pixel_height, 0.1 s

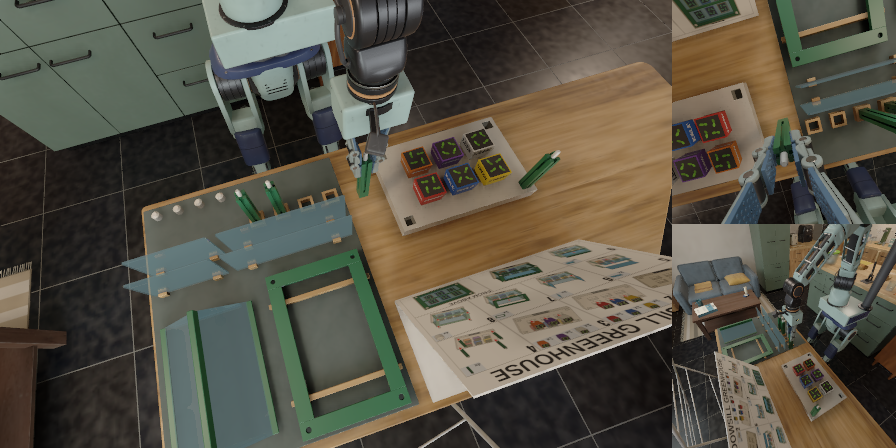R 30 489 312, -1 100 0, -95 -1 -30, 19. Base. Camera 673, -4 93 37, 100 4 0

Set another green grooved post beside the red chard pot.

R393172182500500499492 B500500500
